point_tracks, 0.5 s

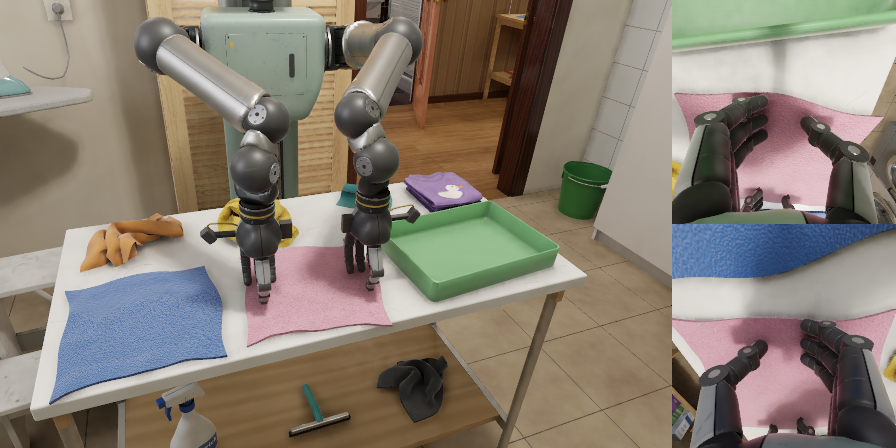R -136 113 882, -3 86 51, -25 -50 83, 37, tips 0 -28 145, 23 27 147, 0 27 147, -23 27 147. L 57 94 919, -4 86 51, 25 50 -83, 37, tips 0 29 145, 23 -26 146, 0 -26 146, -23 -26 146. Base. Camera 1374, 3 -86 -51
0: (257.5, 228.9, 0.820)
1: (262.7, 294.4, 0.858)
2: (258.9, 275.3, 0.906)
3: (0.000, -0.028, 0.145)
4: (0.023, 0.027, 0.147)
5: (0.000, 0.027, 0.147)
6: (-0.023, 0.027, 0.147)
10: (370.0, 217.9, 0.857)
11: (369.7, 281.2, 0.895)
12: (360.6, 263.6, 0.942)
13: (0.000, 0.029, 0.145)
14: (0.023, -0.026, 0.146)
15: (0.000, -0.026, 0.146)
16: (-0.023, -0.026, 0.146)
base: (0.000, 0.000, 0.000)

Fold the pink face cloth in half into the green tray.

0: (257.7, 230.4, 0.822)
1: (263.0, 296.1, 0.859)
2: (259.0, 276.4, 0.908)
3: (0.000, -0.029, 0.145)
10: (369.9, 219.4, 0.859)
11: (369.7, 282.5, 0.897)
12: (360.6, 264.8, 0.944)
